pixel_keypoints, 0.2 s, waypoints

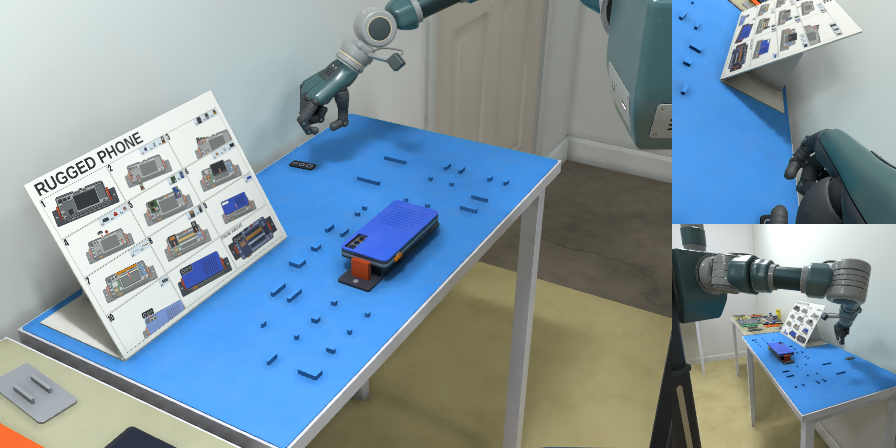R -27 -172 1703, -10 84 54, -84 22 -50, 17, tips 16 23 106, 18 66 107, 6 44 73, -10 41 66, -21 39 59. Base. Camera 799, -3 -86 -50

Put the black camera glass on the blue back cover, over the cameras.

R474279526472360527463368524t500501500i500503501m500500501r500500501l500500500 B500500500
